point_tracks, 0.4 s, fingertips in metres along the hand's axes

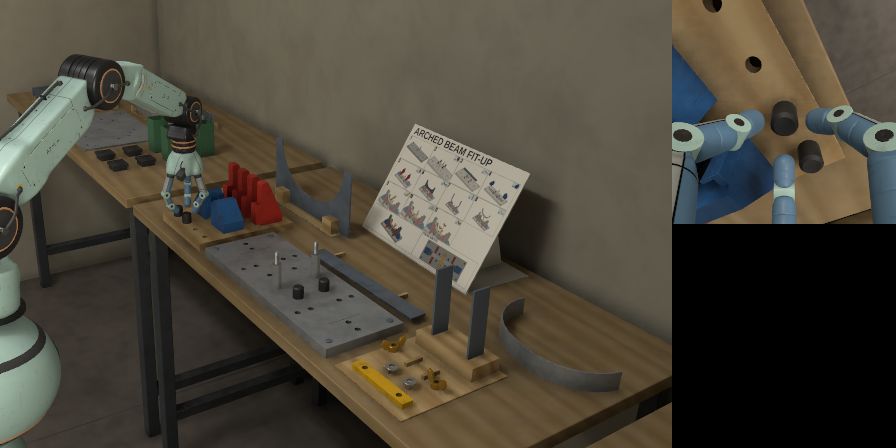R -380 -46 2031, -4 92 40, -90 -20 38, 37, tips 0 -26 147, 24 13 146, -23 14 146. Base. Camera 1706, 4 -92 -40
0: (183.5, 160.1, 1.983)
1: (194.8, 207.0, 2.020)
2: (176.2, 202.6, 2.042)
3 thumb: (0.000, -0.026, 0.147)
4 index: (0.024, 0.013, 0.146)
5 middle: (-0.023, 0.014, 0.146)
base: (0.000, 0.000, 0.000)

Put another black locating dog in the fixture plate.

0: (184.0, 168.9, 1.992)
1: (192.9, 214.8, 2.032)
2: (179.0, 211.5, 2.048)
3 thumb: (0.000, -0.017, 0.147)
4 index: (0.017, 0.010, 0.146)
5 middle: (-0.017, 0.010, 0.146)
